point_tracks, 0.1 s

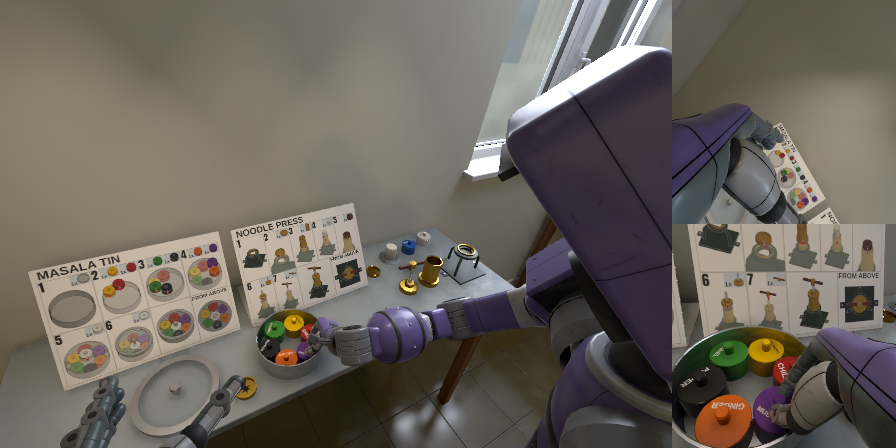R -73 327 826, -53 70 48, 4 -54 84, 2, tips 16 35 124, 16 59 125, 7 45 62, -10 43 56. L -155 156 289, -1 -39 92, 100 -4 0, 96, tips 15 12 123, 21 -106 124, 4 -106 125, -13 -107 122. Base. Camera 1631, 6 -83 -55
0: (331.2, 320.6, 0.769)
1: (307.4, 349.0, 0.817)
2: (308.3, 341.8, 0.835)
3: (0.016, 0.035, 0.124)
4: (0.016, 0.059, 0.125)
5: (0.007, 0.045, 0.062)
6: (-0.010, 0.043, 0.056)
10: (70.1, 573.8, 0.178)
11: (231.6, 387.2, 0.289)
12: (107.7, 392.3, 0.289)
13: (0.015, 0.012, 0.123)
14: (0.021, -0.106, 0.124)
15: (0.004, -0.106, 0.125)
16: (-0.013, -0.107, 0.122)
base: (0.000, 0.000, 0.000)

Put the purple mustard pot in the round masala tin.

0: (331.4, 321.0, 0.771)
1: (307.7, 349.0, 0.820)
2: (308.5, 342.4, 0.837)
3: (0.018, 0.047, 0.120)
4: (0.018, 0.047, 0.121)
10: (70.1, 573.9, 0.178)
11: (231.7, 387.2, 0.289)
12: (107.8, 392.3, 0.289)
